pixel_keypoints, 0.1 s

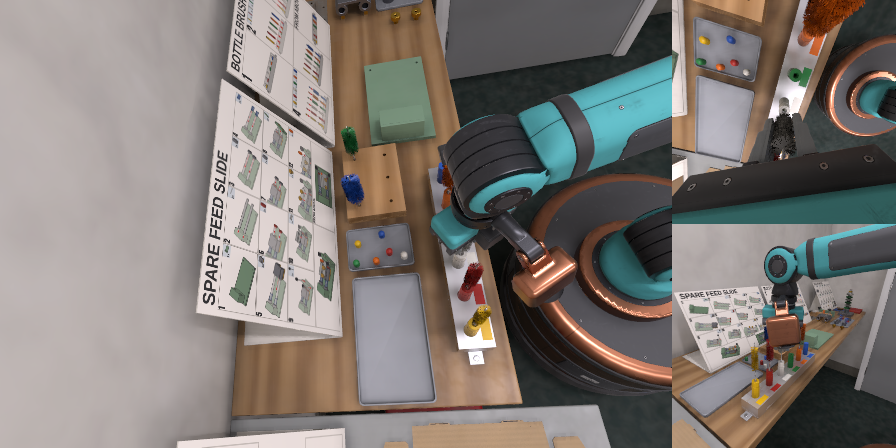R 203 26 612, 17 39 90, 83 -55 8, 24. Camera 731, -18 -43 -89

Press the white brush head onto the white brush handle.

R638475502611540500642508502
